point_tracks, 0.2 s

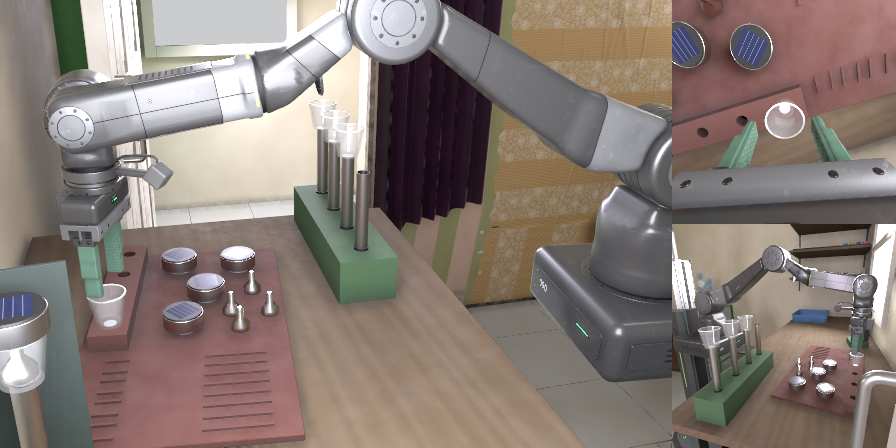R -301 66 912, -2 92 39, -7 39 -92, 61. Camera 527, 1 -92 -39
0: (93.1, 187.3, 0.864)
1: (115.2, 260.2, 0.949)
2: (91.8, 288.8, 0.874)

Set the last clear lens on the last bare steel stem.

0: (93.8, 193.2, 0.867)
1: (115.9, 265.4, 0.952)
2: (92.6, 294.3, 0.877)
